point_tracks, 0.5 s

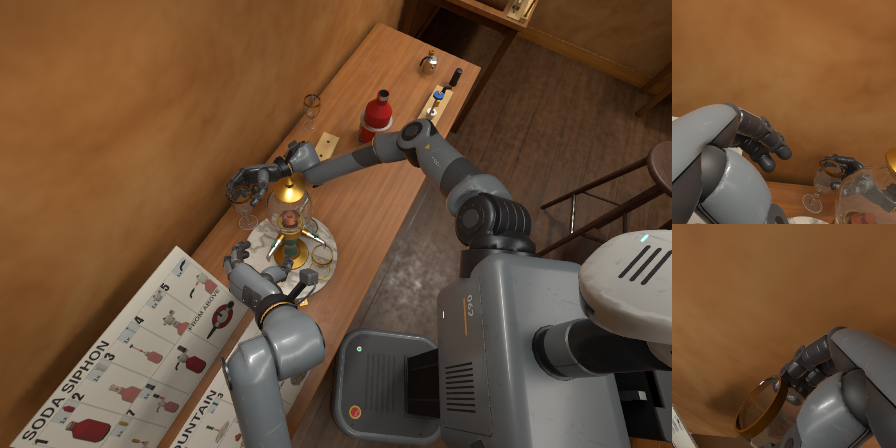R -249 -68 947, -29 85 -44, -96 -24 15, 46, tips 16 14 124, 26 76 125, 6 77 125, -13 42 57. L -133 61 671, 11 -35 93, 97 24 -3, 66, tips 17 -5 124, 27 -88 125, 6 -88 124, -13 -40 67. Base. Camera 1012, 10 -43 -90
0: (258.6, 162.5, 1.000)
1: (252.7, 200.4, 0.942)
2: (230.1, 194.6, 0.952)
3: (0.016, 0.014, 0.124)
4: (0.026, 0.076, 0.125)
5: (0.006, 0.077, 0.125)
6: (-0.013, 0.042, 0.057)
10: (242.0, 288.7, 0.560)
11: (286.7, 260.7, 0.670)
12: (242.6, 249.8, 0.673)
13: (0.017, -0.005, 0.124)
14: (0.027, -0.088, 0.125)
15: (0.006, -0.088, 0.124)
16: (-0.013, -0.040, 0.067)
base: (0.000, 0.000, 0.000)

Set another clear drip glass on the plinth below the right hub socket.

0: (313.0, 150.6, 1.027)
1: (296.0, 182.3, 0.967)
2: (280.9, 174.2, 0.981)
3: (0.018, 0.028, 0.122)
4: (0.025, 0.070, 0.124)
5: (0.006, 0.069, 0.123)
6: (-0.013, 0.041, 0.057)
10: (242.6, 288.9, 0.559)
11: (287.2, 260.9, 0.670)
12: (242.9, 250.0, 0.672)
14: (0.028, -0.087, 0.125)
15: (0.006, -0.088, 0.125)
